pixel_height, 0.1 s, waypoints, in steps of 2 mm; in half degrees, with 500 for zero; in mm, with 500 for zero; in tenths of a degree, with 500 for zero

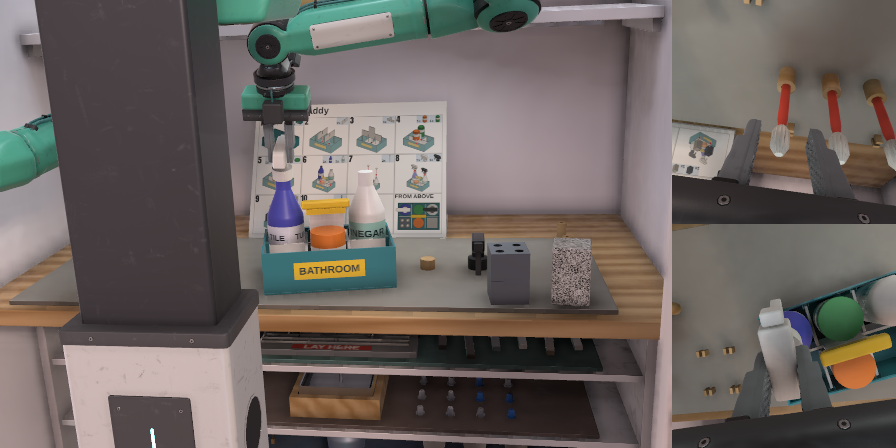R -109 256 1353, -1 96 27, 99 4 -11, 21. L -331 343 1430, 9 90 42, -98 1 21, 40. Base. Camera 1287, -1 28 96, 100 5 0

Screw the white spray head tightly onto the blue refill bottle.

R280153515475500500479 L168196472 B500500500
